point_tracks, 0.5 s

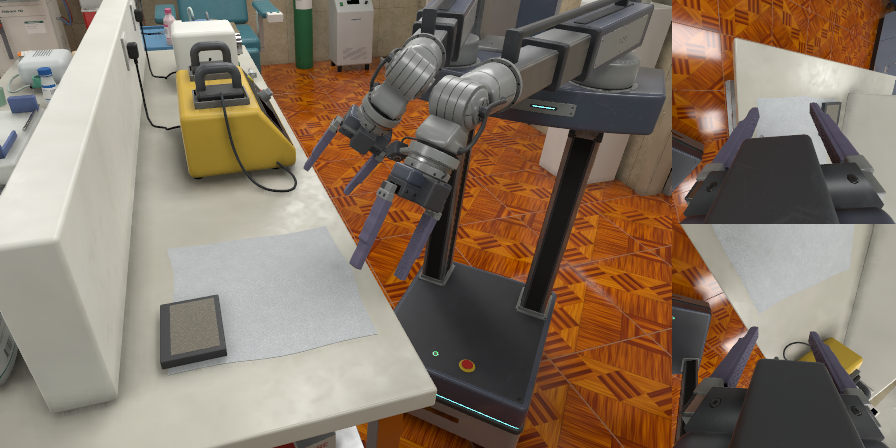R -11 -88 899, -52 58 62, -84 -48 -25, 75. L 63 57 684, -41 90 16, -76 -24 -60, 75. Camera 552, 1 -83 -55
0: (365.7, 128.3, 0.824)
1: (350.7, 187.8, 0.910)
2: (306.6, 161.4, 0.887)
10: (418.1, 184.9, 0.665)
11: (355.1, 257.2, 0.655)
12: (403.8, 270.3, 0.712)

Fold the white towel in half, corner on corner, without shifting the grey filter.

0: (364.7, 159.5, 0.856)
1: (350.1, 214.1, 0.943)
2: (307.6, 189.1, 0.919)
10: (414.0, 220.8, 0.697)
11: (353.8, 290.2, 0.687)
12: (400.4, 300.3, 0.744)
